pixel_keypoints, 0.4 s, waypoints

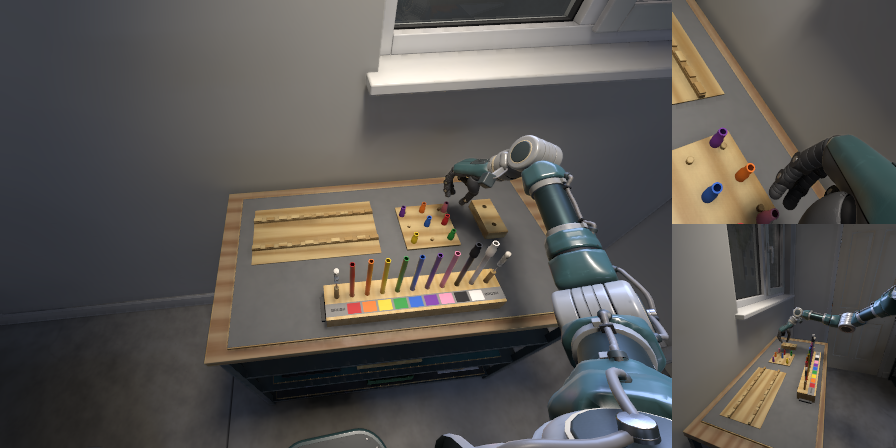R 319 -74 795, -1 62 79, -55 -66 51, 23, tips 15 28 125, 24 66 126, 6 66 125, -10 41 66, -21 39 60. Base. Head -10 52. Camera 716, 0 -61 -79

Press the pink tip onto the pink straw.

R626406582619464571606447575t500500500i499501500m500500500r500500500l500500500 B500499500
